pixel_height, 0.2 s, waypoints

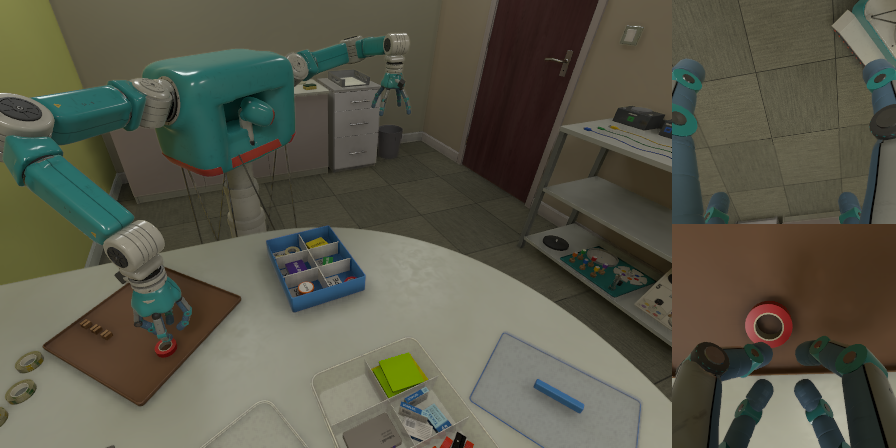R -343 577 467, 0 100 0, 95 0 31, 27, tips 0 -20 123, 20 0 123, 0 20 123, -20 0 123. L 205 369 1311, 0 100 0, -57 0 -82, 126, tips 0 73 123, 73 0 123, 0 -73 123, -73 0 123. Base. Camera 645, 0 56 83, 100 0 0

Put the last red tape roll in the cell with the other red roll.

R173335037500500500500t500500500i500500500m500500500r500500500 B500500500
